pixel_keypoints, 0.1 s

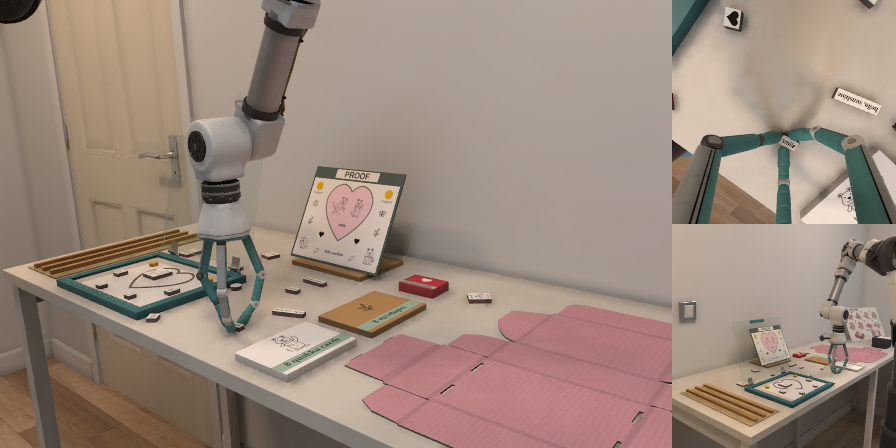R -169 160 999, 4 97 23, 86 8 -50, 12, tips 0 -10 199, 12 7 200, -11 6 200. Base. Camera 394, -4 -97 -23

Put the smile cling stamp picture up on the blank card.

R389527498390631495400635501t500503499i493496497m507496497 B500500500
